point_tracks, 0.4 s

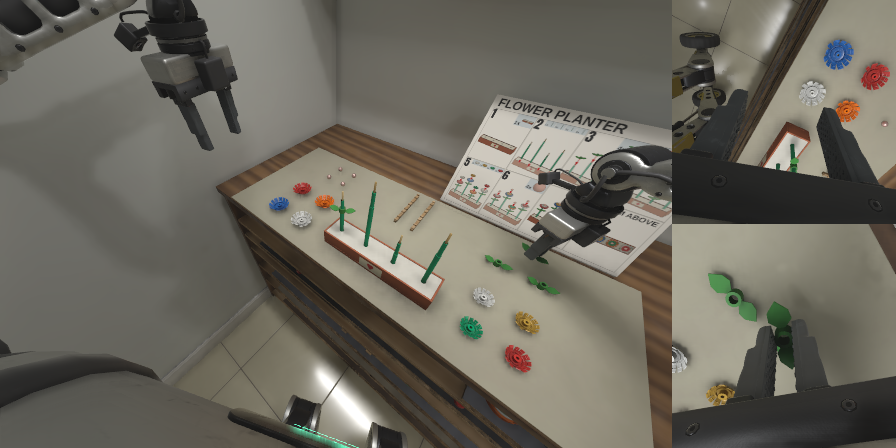R 431 60 482, 0 67 74, 92 -28 26, 15. L -207 -161 400, 0 68 74, 42 -67 61, 58. Base. Camera 467, 0 -68 -74
0: (580.5, 211.0, 0.393)
1: (529.5, 253.2, 0.478)
2: (540.6, 248.1, 0.487)
10: (186.2, 49.2, 0.312)
11: (234.6, 124.2, 0.424)
12: (202.2, 142.8, 0.376)
base: (0.000, 0.000, 0.000)

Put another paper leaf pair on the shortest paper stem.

0: (562.9, 205.2, 0.382)
1: (513.3, 247.6, 0.470)
2: (526.7, 246.6, 0.472)
10: (186.0, 49.1, 0.312)
11: (234.6, 124.1, 0.424)
12: (202.1, 142.8, 0.376)
